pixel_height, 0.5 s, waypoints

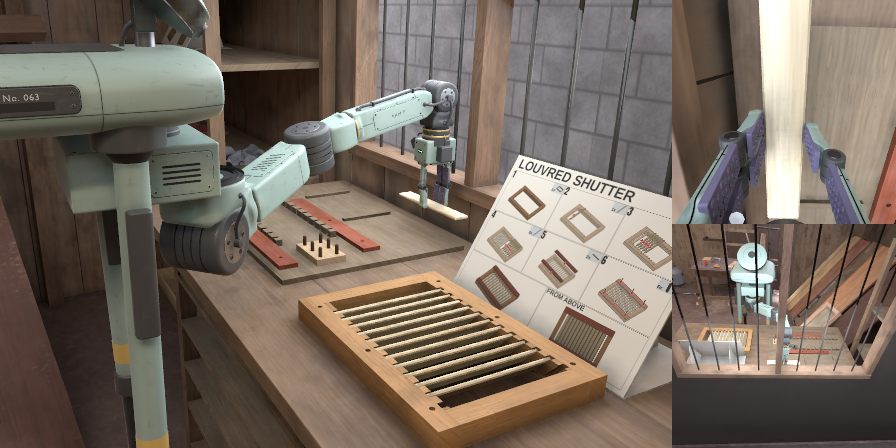R 235 440 1501, 0 100 0, -88 0 -47, 37. Base. Camera 541, 0 32 95, 100 -1 0

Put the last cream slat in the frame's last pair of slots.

R431198102500500500463 B457450501
